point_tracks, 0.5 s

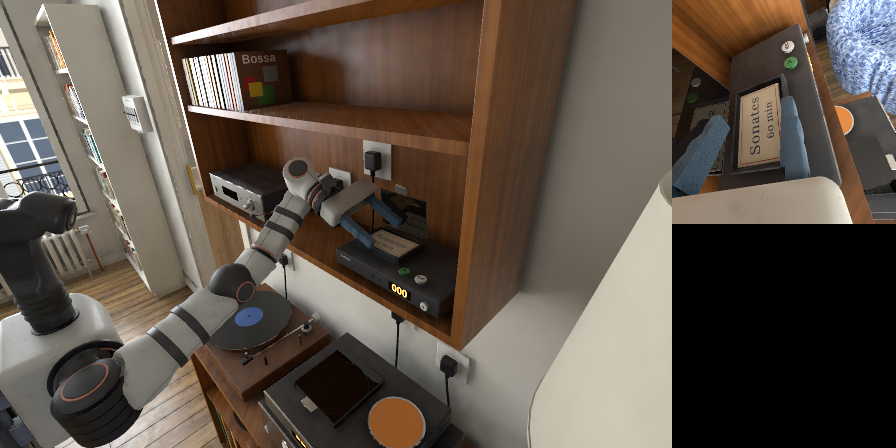R 67 30 663, 69 63 -37, -71 48 -51, 70. Camera 892, -7 -90 -44
0: (327.3, 200.7, 0.707)
1: (384.5, 226.9, 0.686)
2: (353.6, 250.6, 0.640)

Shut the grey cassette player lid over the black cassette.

0: (316.9, 196.7, 0.718)
1: (373.3, 221.9, 0.699)
2: (343.1, 245.0, 0.652)
